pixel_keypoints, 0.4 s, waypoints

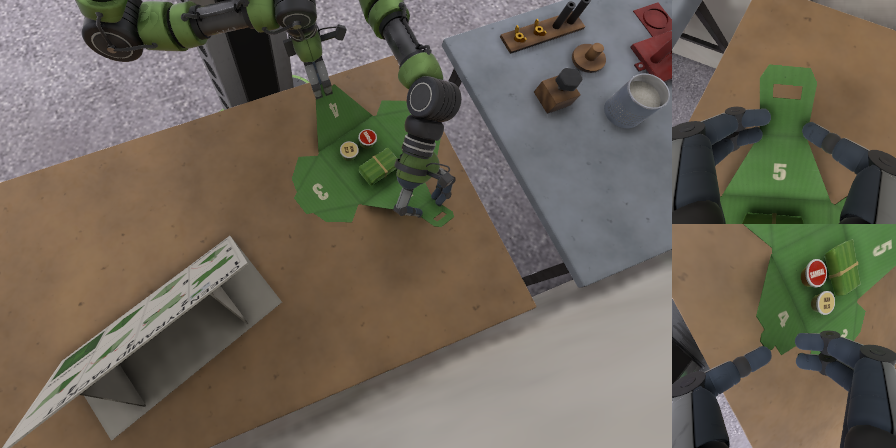R -32 -306 927, 25 62 75, 22 72 -66, 23, tips 0 -21 128, 12 19 129, -12 19 129. L 199 -33 867, 35 67 65, -79 58 -18, 35, tips 0 27 129, 12 -21 129, -12 -29 132. Base. Camera 1655, 2 -29 -96

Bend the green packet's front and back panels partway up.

R469230476489297473492308478t500504499i500497500m500498500 L557367503575450468589434466t500495498i500500500m500507498 B500500500
